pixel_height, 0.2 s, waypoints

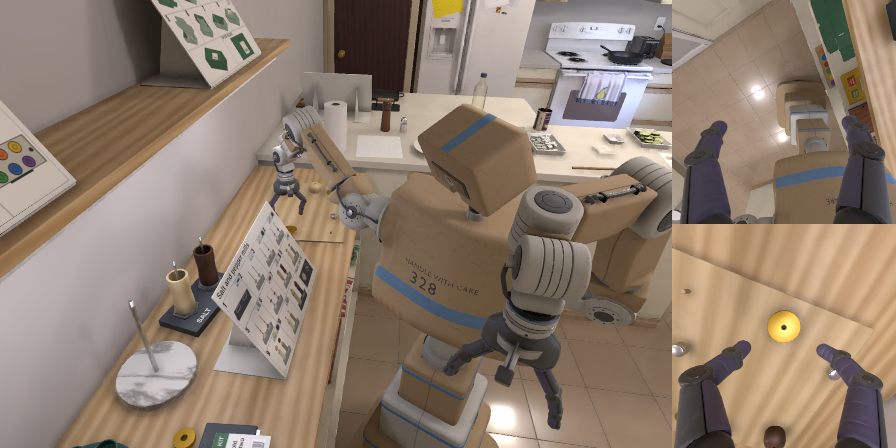R -171 811 1271, 0 100 0, -97 0 -25, 74, tips 0 -46 146, 0 45 146. L 240 527 348, 0 100 0, -83 0 55, 126, tips 0 75 146, 0 -74 147. Base. Camera 902, 0 56 83, 100 -1 0

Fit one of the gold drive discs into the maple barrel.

R288217067500506500501t500499500i500501500 L499391374 B500500500
